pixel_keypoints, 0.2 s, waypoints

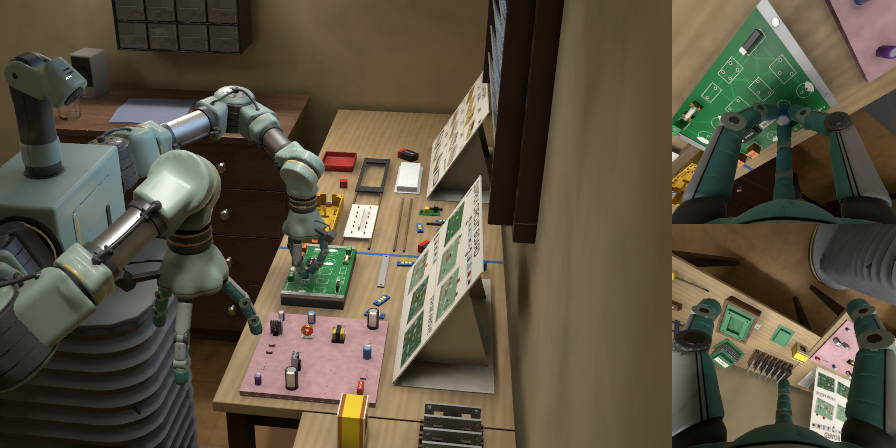R -191 160 1152, 0 89 46, 14 -45 88, 142, tips 0 -82 147, 71 41 147, -71 41 147. L -69 99 1854, 1 89 45, -33 43 -84, 12, tips 0 14 146, 13 -7 147, -12 -7 147. Base. Camera 984, 0 -89 -46

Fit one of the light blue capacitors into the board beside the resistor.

R356558500346722500379622500 L466494501467568503470562498t500494497i494505496m507504496 B500500500
